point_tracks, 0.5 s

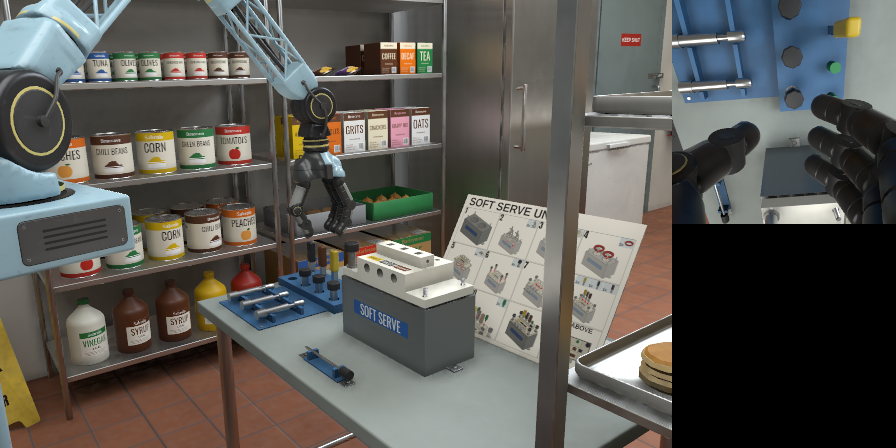R -34 5 1383, 6 97 24, 89 -16 43, 42, tips 0 -33 176, 30 31 178, 0 32 178, -30 31 178. Base. Camera 527, -3 -97 -23
0: (316.9, 174.4, 1.354)
1: (308.5, 227.2, 1.370)
2: (332.1, 222.9, 1.396)
3: (0.000, -0.033, 0.176)
4: (0.030, 0.031, 0.178)
5: (0.000, 0.032, 0.178)
6: (-0.030, 0.031, 0.178)
base: (0.000, 0.000, 0.000)

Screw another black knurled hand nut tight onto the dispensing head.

0: (305.3, 186.4, 1.434)
1: (306.2, 237.3, 1.437)
2: (309.2, 230.1, 1.497)
5: (0.000, 0.031, 0.178)
6: (-0.030, 0.031, 0.177)
